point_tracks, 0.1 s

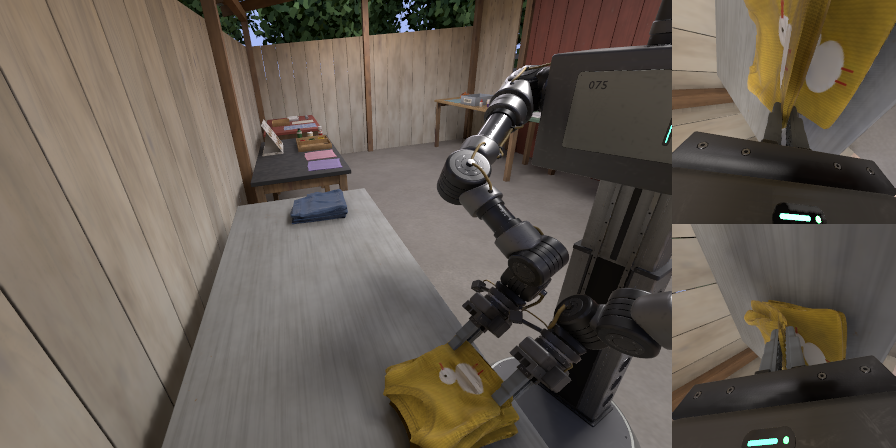R 274 274 711, -67 74 13, 69 54 49, 7. L 314 329 594, -67 74 12, 68 54 49, 7. Base. Camera 680, -9 -89 -45
0: (494.5, 306.7, 0.696)
1: (452.8, 341.8, 0.704)
2: (458.8, 346.0, 0.718)
10: (548.6, 353.7, 0.579)
11: (504.2, 399.2, 0.600)
12: (498.0, 395.3, 0.587)
base: (0.000, 0.000, 0.000)

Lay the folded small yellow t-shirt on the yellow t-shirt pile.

0: (496.1, 310.8, 0.704)
1: (455.0, 345.5, 0.712)
2: (460.2, 349.2, 0.724)
10: (549.4, 358.1, 0.587)
11: (504.9, 402.5, 0.606)
12: (499.6, 399.2, 0.595)
